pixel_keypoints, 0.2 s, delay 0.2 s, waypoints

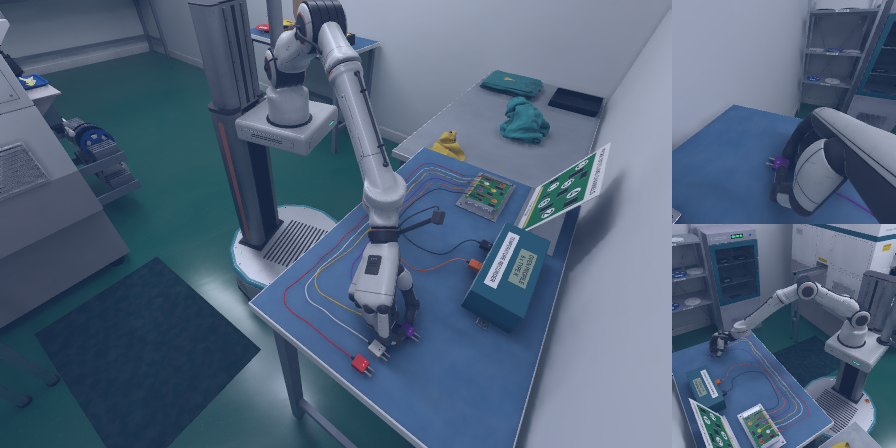R 148 225 645, 43 83 37, -57 56 -59, 7, tips 25 45 154, 25 85 156, 9 61 102, -14 57 91, -30 56 82. Base. Camera 615, 3 -71 -70

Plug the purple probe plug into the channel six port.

R549589494572648492568659498t501507497i501494497m500500493r500501494l501501495 B501500500
